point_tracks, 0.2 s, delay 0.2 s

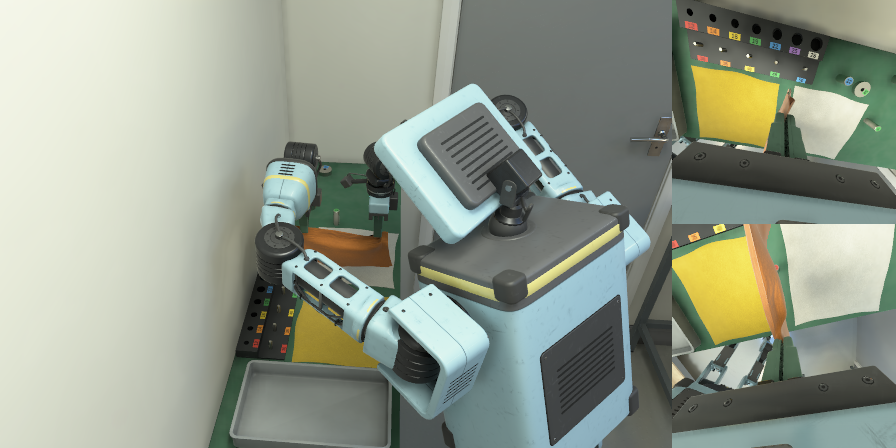R 106 18 1519, 0 81 59, 10 -59 80, 2. L -81 7 1534, 1 80 61, 11 -60 79, 2. Base. Camera 1148, 0 -80 -60
0: (379.0, 190.7, 1.448)
1: (376.6, 232.8, 1.510)
2: (376.9, 227.6, 1.528)
10: (301.6, 187.0, 1.461)
11: (304.1, 223.2, 1.543)
12: (302.8, 228.5, 1.525)
base: (0.000, 0.000, 0.000)

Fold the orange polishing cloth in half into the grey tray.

0: (379.0, 190.7, 1.448)
1: (376.7, 232.9, 1.510)
2: (377.0, 227.5, 1.528)
10: (301.5, 187.0, 1.461)
11: (303.9, 223.3, 1.542)
12: (302.7, 228.4, 1.525)
base: (-0.044, -0.006, 0.005)
